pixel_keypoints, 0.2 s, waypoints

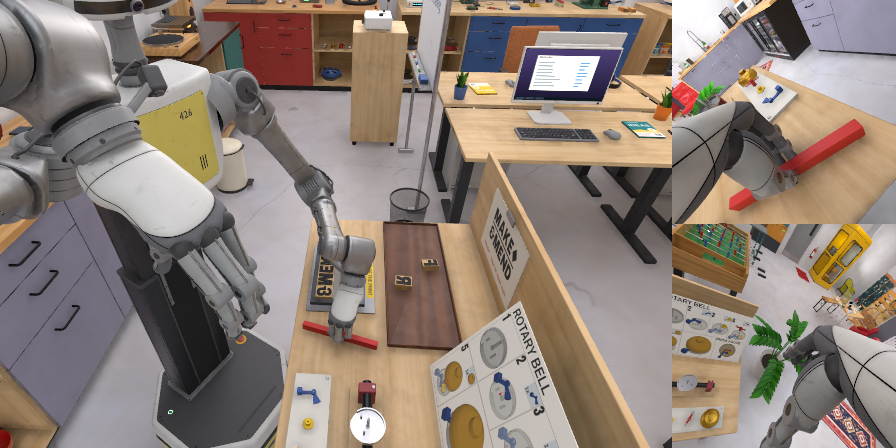R -129 58 396, 0 78 63, 84 34 -42, 104, tips 9 -10 133, 25 112 135, 7 113 135, -11 113 131. L 9 292 1064, 0 78 62, 31 -59 75, 10, tips 16 -34 134, 26 -60 136, 7 -61 135, -11 -44 69. Base. Camera 1776, 0 -78 -62

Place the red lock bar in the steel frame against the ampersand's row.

R342433500331550500418624500 L503616498503656495501664502t502483494i498510496m499508496r500500497 B500500500
